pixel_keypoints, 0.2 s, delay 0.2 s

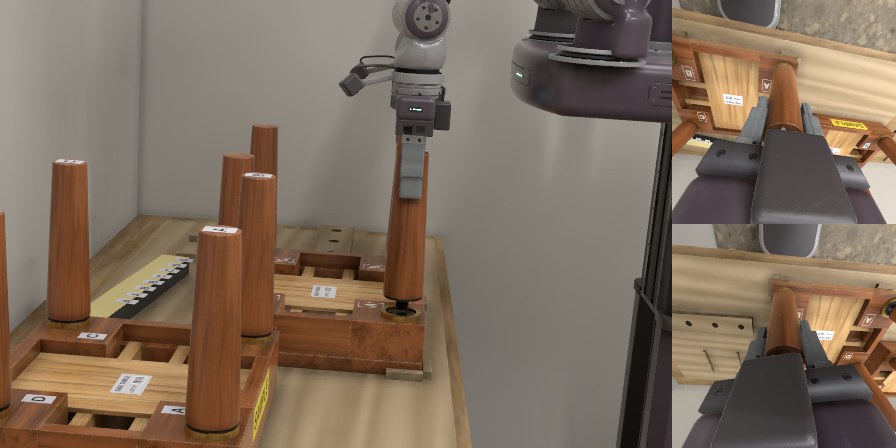R 117 -106 1786, -5 97 23, 20 24 -95, 45. L 100 -52 1498, -5 97 22, -8 21 -97, 45. Base. Camera 1391, 6 -97 -22

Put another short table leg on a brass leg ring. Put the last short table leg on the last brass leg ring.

R577288500568396496576405504 L579311500573450505574440495 B500500500
